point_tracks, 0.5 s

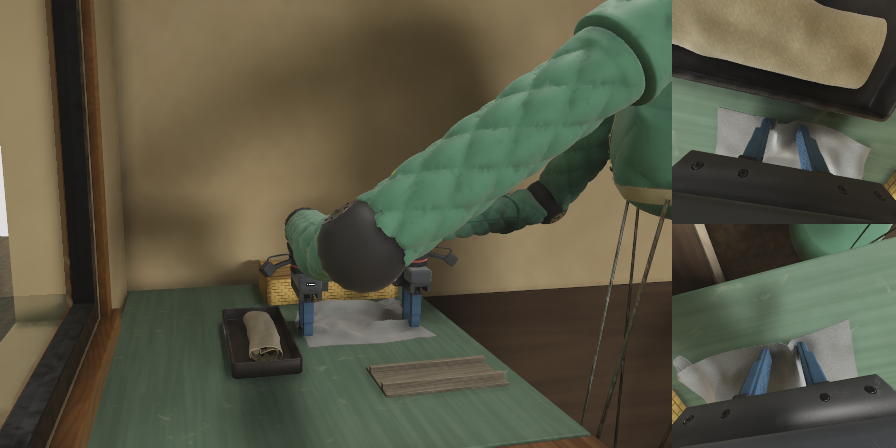R 164 205 1397, -1 98 18, 23 18 -96, 37. L -63 214 1339, 0 98 18, -22 -18 96, 36. Base. Camera 467, 1 -98 -18
0: (411.4, 263.5, 1.375)
1: (405.4, 312.7, 1.424)
2: (414.4, 321.1, 1.369)
10: (304.8, 269.7, 1.317)
11: (302.8, 320.9, 1.366)
12: (307.4, 329.8, 1.312)
base: (0.000, 0.000, 0.000)

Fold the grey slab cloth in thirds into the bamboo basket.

0: (411.6, 265.4, 1.376)
1: (406.4, 315.2, 1.421)
2: (414.1, 322.4, 1.374)
10: (304.9, 272.3, 1.317)
11: (303.1, 324.0, 1.363)
12: (307.3, 331.8, 1.315)
